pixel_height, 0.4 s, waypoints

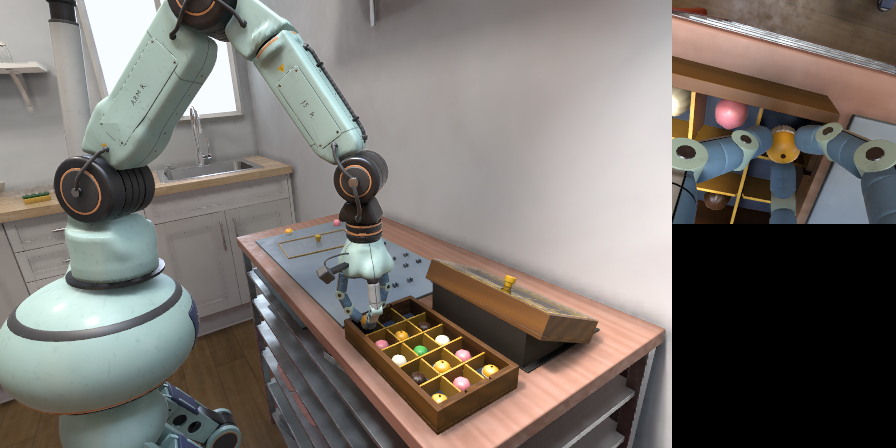R 28 370 572, -1 100 0, -22 0 98, 18, tips 0 -18 146, 15 8 147, -15 8 147. Base. Camera 425, -2 32 95, 100 8 0

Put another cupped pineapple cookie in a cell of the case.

R367317051500500500485t500505498i494496497m506497497
